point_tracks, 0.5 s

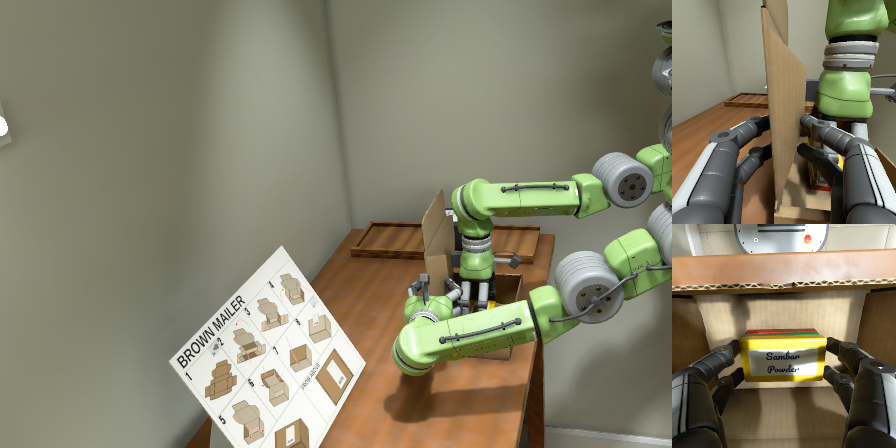R 307 185 1612, 11 92 38, -33 39 -86, 89, tips 18 -53 147, 18 52 147, -18 51 147, -18 -53 147. L 206 138 1550, 25 -32 91, 96 0 -27, 22, tips 19 25 147, 18 -14 147, -18 -13 146, -18 24 146. Base. Camera 1638, -12 -92 -38
0: (476.3, 259.2, 1.566)
1: (482.6, 297.4, 1.658)
2: (474.0, 322.6, 1.565)
3: (0.018, -0.053, 0.147)
4: (0.018, 0.052, 0.147)
5: (-0.018, 0.051, 0.147)
6: (-0.018, -0.053, 0.147)
10: (426.7, 315.4, 1.441)
11: (445.3, 290.4, 1.545)
12: (424.8, 289.9, 1.556)
13: (0.019, 0.025, 0.147)
14: (0.018, -0.014, 0.147)
15: (-0.018, -0.013, 0.146)
16: (-0.018, 0.024, 0.146)
base: (0.000, 0.000, 0.000)

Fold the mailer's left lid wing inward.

0: (476.8, 261.3, 1.569)
1: (482.8, 301.0, 1.655)
2: (475.4, 322.7, 1.574)
3: (0.018, -0.032, 0.146)
4: (0.018, 0.019, 0.144)
5: (-0.018, 0.019, 0.144)
6: (-0.018, -0.019, 0.143)
10: (426.7, 315.0, 1.442)
11: (439.8, 290.1, 1.549)
12: (430.1, 289.9, 1.554)
13: (0.019, -0.003, 0.135)
14: (0.018, 0.023, 0.125)
15: (-0.018, 0.023, 0.124)
16: (-0.018, -0.013, 0.129)
